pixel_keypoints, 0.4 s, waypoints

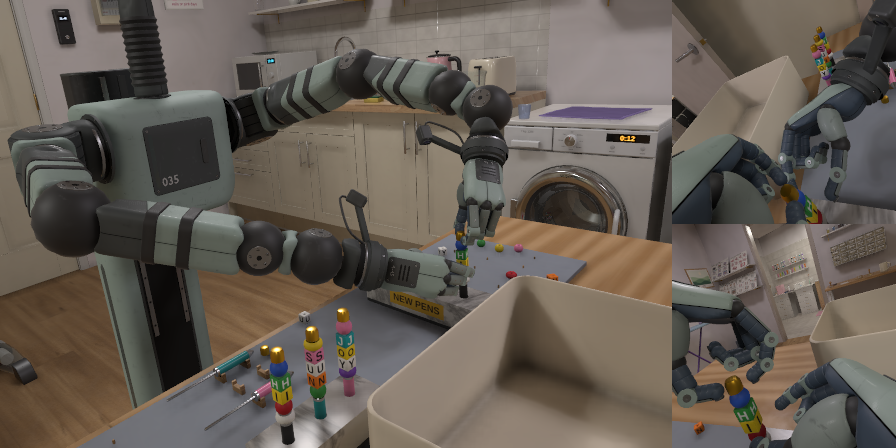R 164 62 720, 68 9 73, 71 17 -69, 18, tips 13 18 104, 13 61 105, 5 36 62, -8 34 55. L 176 25 726, -19 93 33, 0 -33 94, 9, tips 14 -24 91, 14 -55 92, 5 -36 62, -9 -34 56. Base. Camera 410, -8 -94 -32

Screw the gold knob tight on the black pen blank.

R566560500604560502629570497t500500500i500501500m500500499r500500500 L647403504620522496627532502t500501500i501508500m500500500r500500499 B500500500
